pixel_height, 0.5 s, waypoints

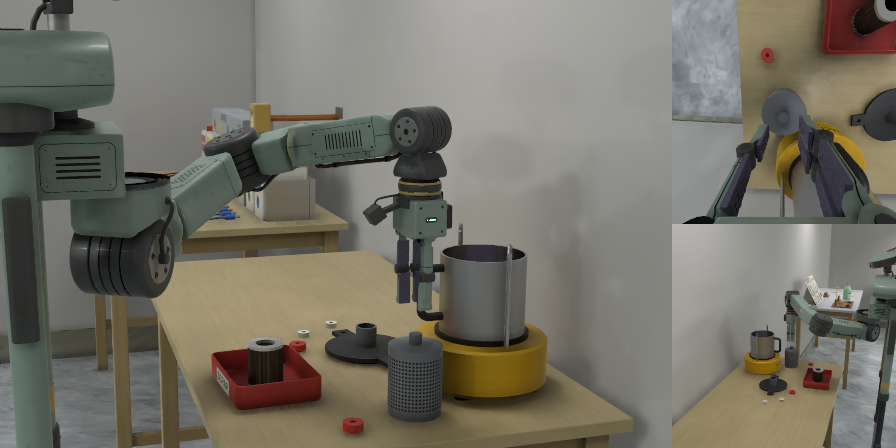R 124 371 1404, 0 100 0, -33 0 94, 37. Base. Camera 557, 0 19 98, 100 0 0

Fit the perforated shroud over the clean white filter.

R415329131500503501500 B500500500
